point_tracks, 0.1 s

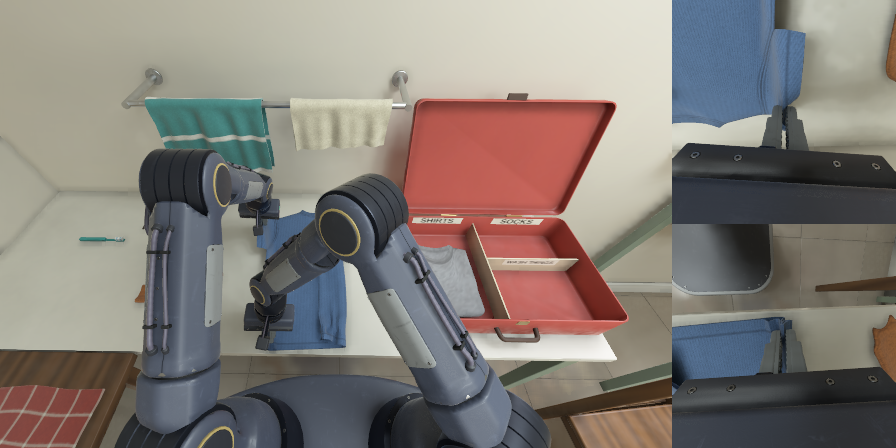R -174 292 720, -18 75 63, -98 -8 -19, 5. L -234 -9 893, -15 38 91, -99 -5 -15, 4. Base. Head 0 50. Camera 776, 0 -64 -77
0: (269.0, 310.6, 0.644)
1: (272.4, 336.4, 0.722)
2: (262.4, 336.3, 0.717)
10: (258.2, 203.8, 0.783)
11: (257.8, 220.1, 0.891)
12: (265.7, 220.5, 0.895)
base: (0.000, 0.000, 0.000)
head: (0.000, 0.874)

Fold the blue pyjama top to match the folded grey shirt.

0: (276.4, 309.7, 0.642)
1: (276.5, 335.5, 0.720)
2: (265.8, 335.2, 0.714)
10: (271.7, 200.5, 0.775)
11: (267.5, 216.8, 0.881)
12: (276.1, 217.5, 0.886)
head: (-0.003, 0.872)
